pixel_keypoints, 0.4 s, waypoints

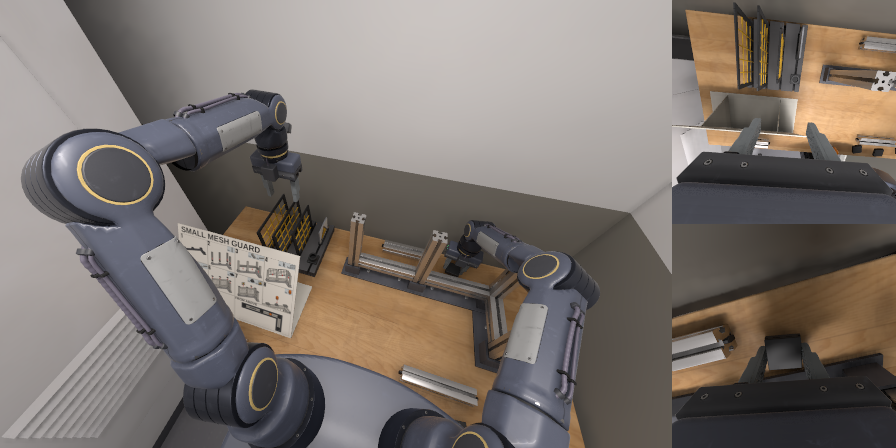R 449 169 921, 0 65 76, 89 35 -30, 47. L -143 -82 654, 0 66 75, 95 22 -20, 65. Base. Camera 839, 0 -66 -75

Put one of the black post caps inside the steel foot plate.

R640521403617547411633557413 L438396499 B500500500
